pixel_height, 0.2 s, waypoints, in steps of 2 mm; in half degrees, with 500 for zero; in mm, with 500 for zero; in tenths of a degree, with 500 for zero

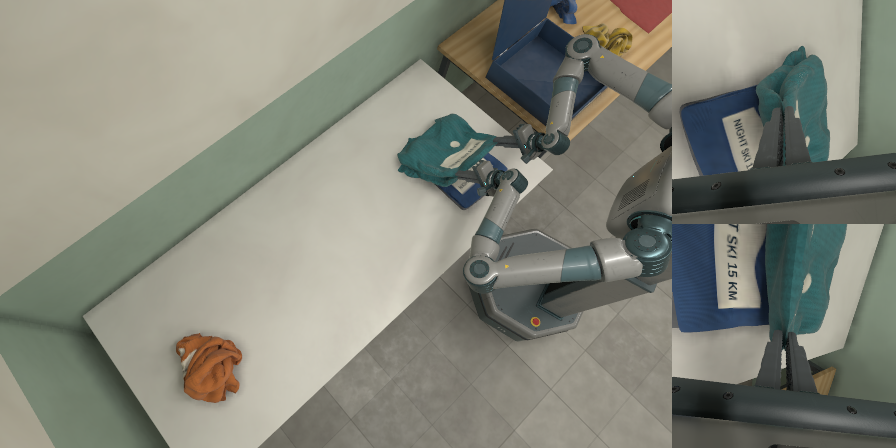R 637 1466 891, -44 76 48, -51 -65 56, 7. L 473 1466 742, -43 76 49, -51 -65 56, 5. Base. Camera 2425, -1 94 35, 100 1 0

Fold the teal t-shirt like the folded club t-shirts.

R499148467502500501499 L463181467502500502495 B500500500
